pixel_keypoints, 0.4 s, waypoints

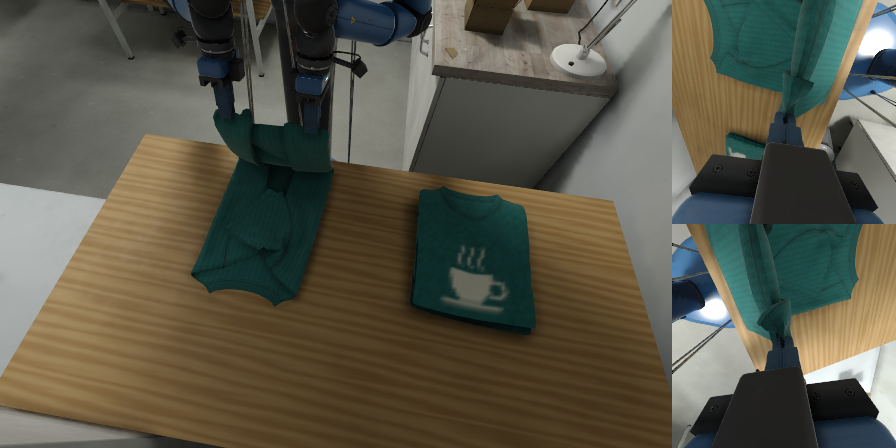R -241 -250 772, -8 70 71, -18 69 -70, 4. L -52 -212 759, -8 70 71, 18 -69 70, 5. Base. Camera 787, 3 -51 -86

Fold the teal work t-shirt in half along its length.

R376271485388350486385356492 L473295484473372485471380491 B500500500
